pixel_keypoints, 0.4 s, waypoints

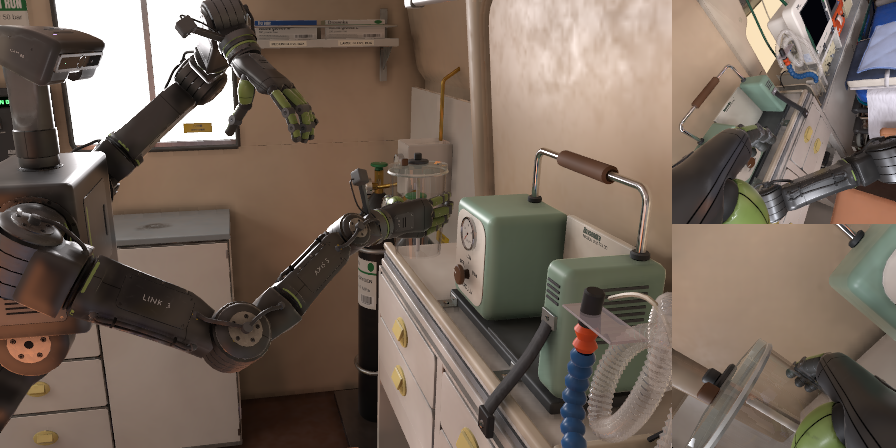R 165 -54 1258, 22 -33 92, 98 3 -22, 96, tips 10 -12 122, 20 108 122, 3 106 124, -12 106 121, -27 104 102. L -120 -142 1014, -3 98 21, -82 -15 55, 96, tips 15 27 114, 21 -121 114, 4 -122 116, -13 -122 112, -29 -118 91. Camera 482, -1 -96 -29

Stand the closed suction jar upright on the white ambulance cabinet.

R598496537575467533627470535t498547499i499462505m502471499r501490502l502501499 L427258501t500500499i500500500m500500500r500500500l500501501
